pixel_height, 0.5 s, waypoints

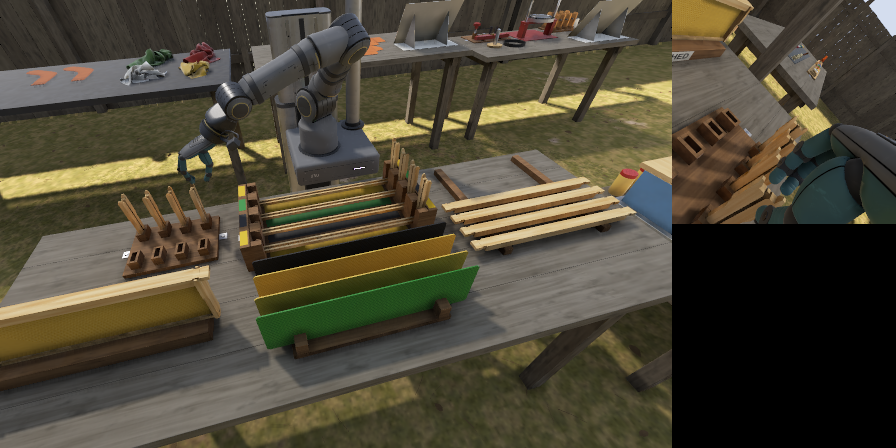R -358 436 638, -13 99 -3, -96 -14 -25, 20, tips 12 23 104, 18 55 105, 3 56 106. Base. Camera 613, -2 69 72, 100 3 0

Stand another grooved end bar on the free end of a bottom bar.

R187179170499501500501t500499501i500500500m500501500 B500500500
